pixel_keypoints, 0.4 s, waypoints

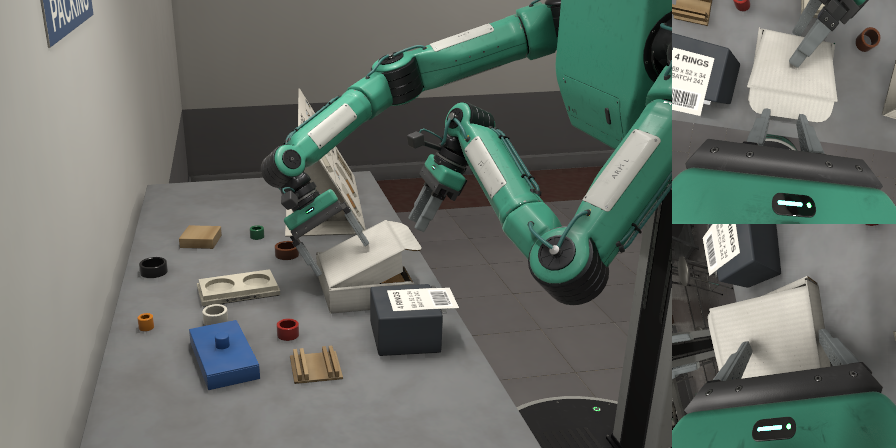R 9 62 1468, 54 84 3, -84 54 8, 100. L 162 -8 1455, -43 86 28, -15 -37 92, 40. Base. Camera 1494, -2 -93 -38

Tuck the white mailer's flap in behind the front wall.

R471469500528522500479568499 L594408507569483510577500510 B500500500
